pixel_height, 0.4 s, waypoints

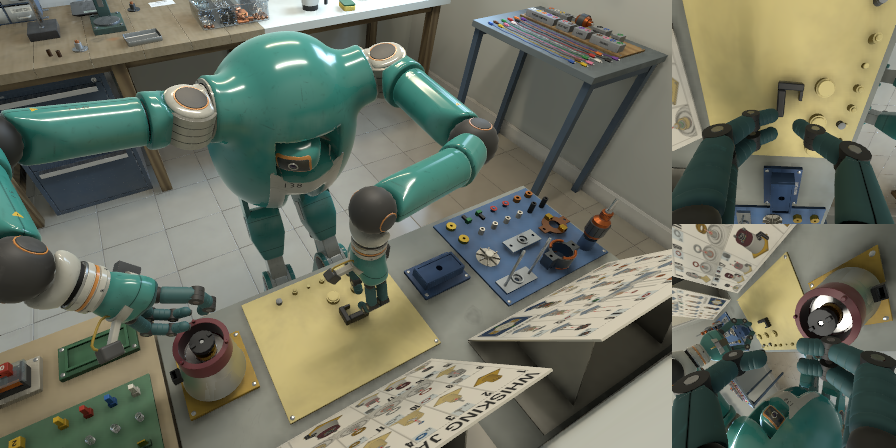R -201 523 306, 62 76 21, -78 63 2, 28, tips 0 -25 129, 12 20 130, -12 20 130. L 60 640 421, 0 100 2, -48 -1 88, 15, tips 0 18 144, 12 -14 145, -12 -14 145. Base. Camera 709, 1 72 69, 100 -1 0

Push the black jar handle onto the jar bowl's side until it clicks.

R200311195495461471502t500501501i500503501m500503501 L361301058499503500509t500503502i500495502m500495502 B500500500
